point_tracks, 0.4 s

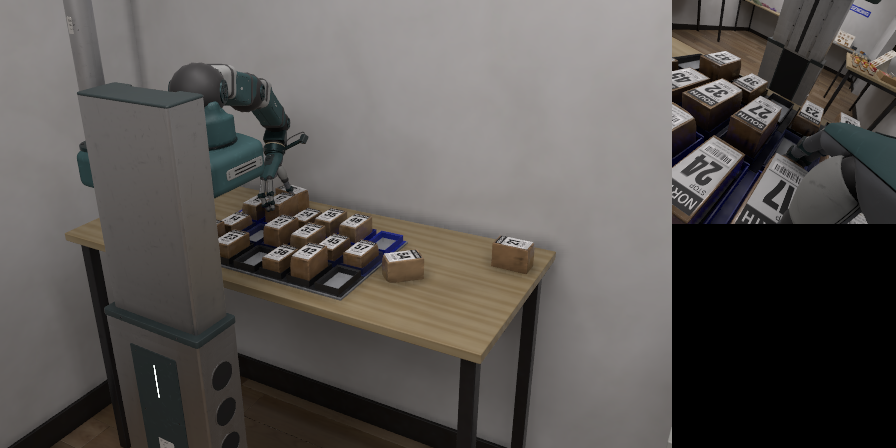R -160 -70 2070, 30 92 24, -51 37 -77, 93, tips 16 -8 124, 21 100 125, 4 100 125. Base. Camera 851, -3 -91 -40
0: (266.8, 160.2, 2.041)
1: (291.0, 192.4, 2.114)
2: (268.8, 205.9, 2.026)
3: (0.016, -0.008, 0.124)
4: (0.021, 0.100, 0.125)
5: (0.004, 0.100, 0.125)
base: (0.000, 0.000, 0.000)

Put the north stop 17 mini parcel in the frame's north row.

0: (267.2, 164.0, 2.045)
1: (291.5, 195.8, 2.119)
2: (268.9, 209.7, 2.030)
3: (0.016, -0.010, 0.124)
4: (0.021, 0.103, 0.125)
5: (0.004, 0.102, 0.125)
